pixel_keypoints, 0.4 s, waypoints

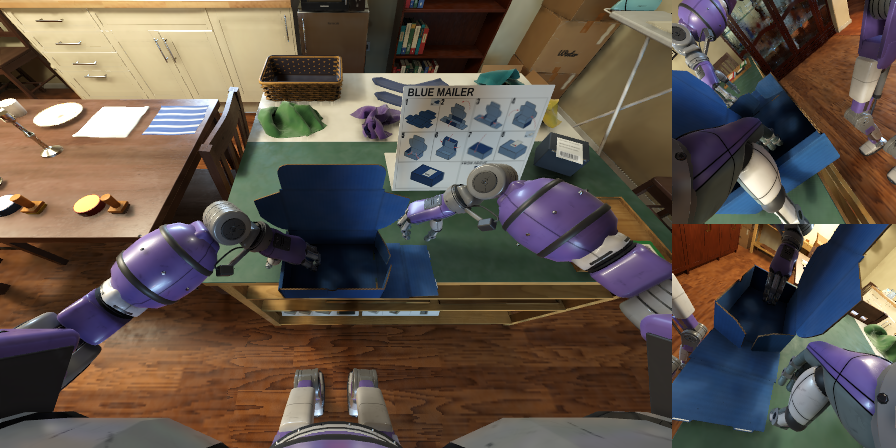R 220 32 605, 11 61 78, -95 -15 26, 34, tips 15 22 124, 21 71 126, 4 71 126, -13 71 122. L -114 110 584, -9 49 87, -100 -4 -8, 96, tips 15 13 123, 21 -106 124, 4 -108 125, -12 -107 121. Base. Head 0 57. Camera 577, 0 -54 -84

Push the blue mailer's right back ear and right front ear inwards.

R595475481589534465567520472t500500501i500500500m500499500r500500500 L452538532435563527478564527t500499500i500500500m500501500r500500500 B500500500
